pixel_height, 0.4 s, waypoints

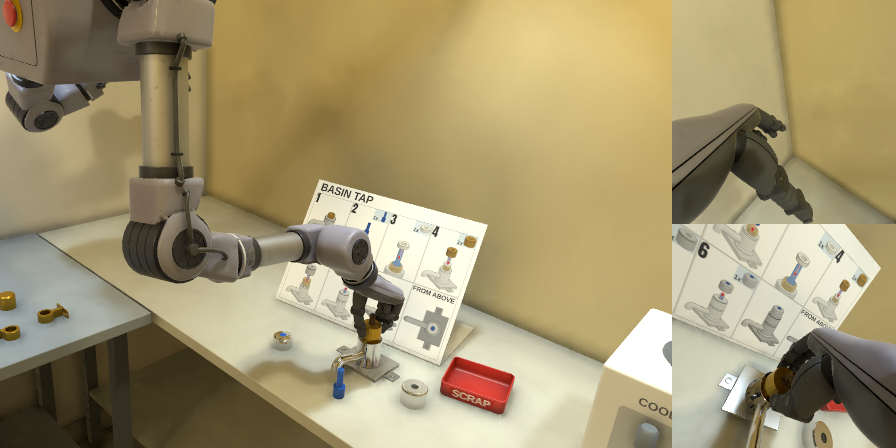R 115 588 994, 0 100 -1, 75 1 66, 31, tips 14 24 124, 23 70 125, 5 70 125, -12 43 56, -28 40 51. L -391 244 1631, 44 87 23, 30 10 -95, 96, tips 15 12 123, 26 -105 124, 5 -106 125, -16 -106 122, -40 -102 103. Base. Camera 671, 3 36 93, 100 -8 0

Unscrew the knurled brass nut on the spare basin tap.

R370326084501398501485t505536485i498480494m500482493r500500500l500499501 L184081427500500500500 B500500500
